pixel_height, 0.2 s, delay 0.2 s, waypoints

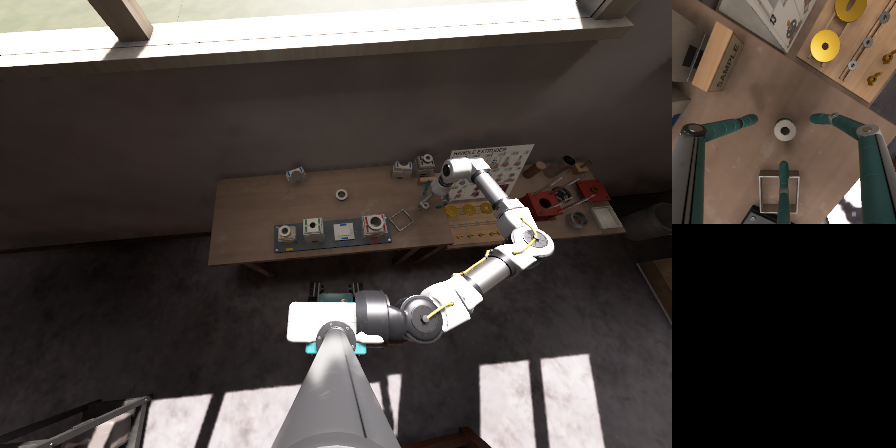R 449 1010 501, 0 100 0, 10 0 -100, 90, tips 0 -52 200, 45 26 200, -44 25 200. Base. Camera 1062, -1 93 36, 100 1 0

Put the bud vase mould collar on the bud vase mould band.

R426202049500500501501t500500500i500500500m500500500 B500501500
